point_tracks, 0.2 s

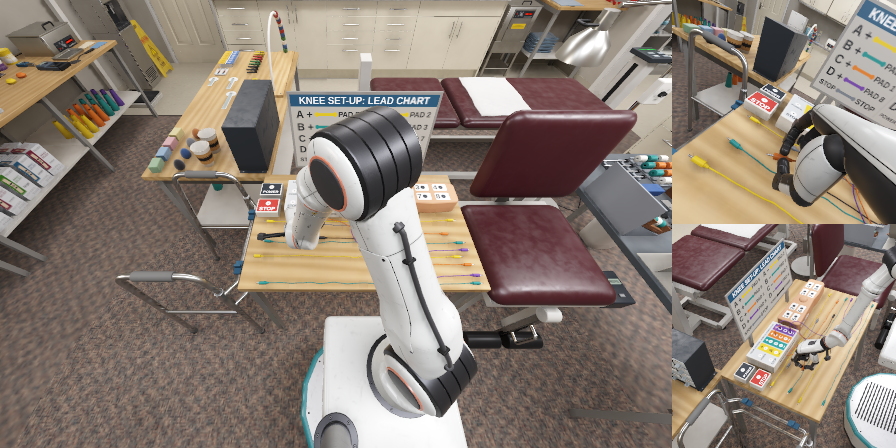R -171 44 929, -20 52 83, -7 -85 52, 0, tips 25 53 154, 29 79 156, 9 64 89, -15 61 79, -31 59 72. Base. Head 0 54. Camera 864, 0 -58 -81
0: (292.4, 217.6, 0.829)
1: (290.7, 236.7, 0.923)
2: (290.8, 232.1, 0.934)
3: (0.025, 0.053, 0.154)
4: (0.029, 0.079, 0.156)
5: (0.009, 0.064, 0.089)
6: (-0.015, 0.061, 0.079)
7: (-0.031, 0.059, 0.072)
base: (0.000, 0.000, 0.000)
head: (0.001, 0.951)

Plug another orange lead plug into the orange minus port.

0: (290.8, 214.5, 0.822)
1: (291.8, 233.9, 0.918)
2: (291.8, 229.3, 0.928)
3: (0.027, 0.072, 0.144)
4: (0.030, 0.061, 0.146)
